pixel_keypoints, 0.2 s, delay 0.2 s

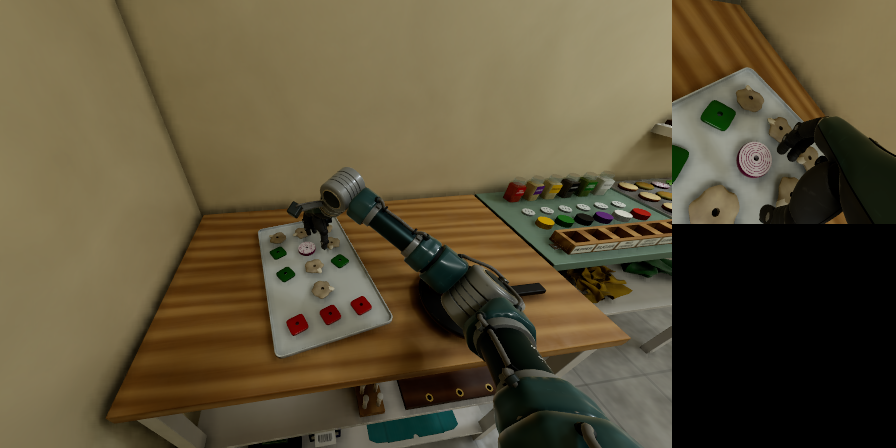R -51 37 695, 1 80 60, -51 -51 69, 58, tips 15 10 124, 24 83 125, 6 83 125, -10 40 66, -21 39 59. Base. Head -14 37. Camera 1373, 0 -79 -61

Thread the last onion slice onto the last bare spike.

R465463517475530513462505519t500499500i500500500m500500500r500500499l500500500 B500500500
